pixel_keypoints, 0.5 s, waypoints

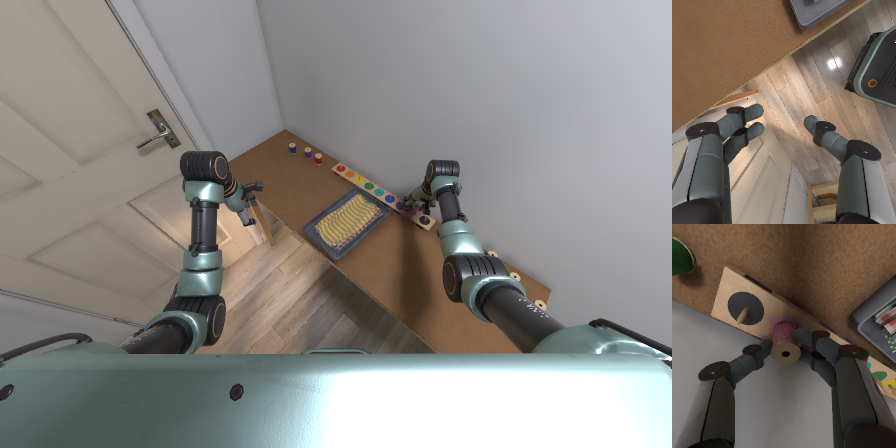R 305 -63 856, 2 36 93, -99 -10 5, 22, tips 0 -20 145, 12 19 146, -12 19 146. L -264 -37 698, 6 36 93, 25 90 -36, 44, tips 0 31 146, 12 -30 146, -12 -30 147. Base. Head 0 56. Camera 732, 0 -56 -83

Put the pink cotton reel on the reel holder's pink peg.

R590451500586475500571473501t500492500i500508500m500508500 L396453500t500501500i500500500m500500500 B500500500
